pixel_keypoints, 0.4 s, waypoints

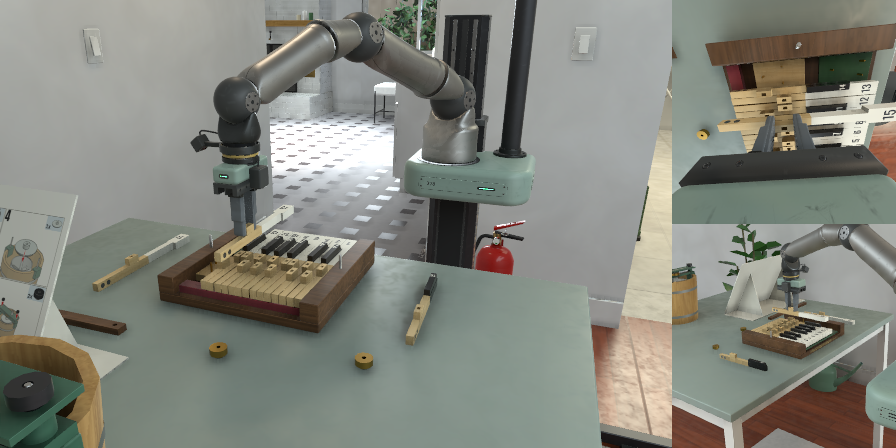R -164 3 987, 0 94 34, 37 -32 87, 25. Base. Camera 464, 0 -94 -34

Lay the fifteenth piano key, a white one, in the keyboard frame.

R383418525383515530393506519 B500500500
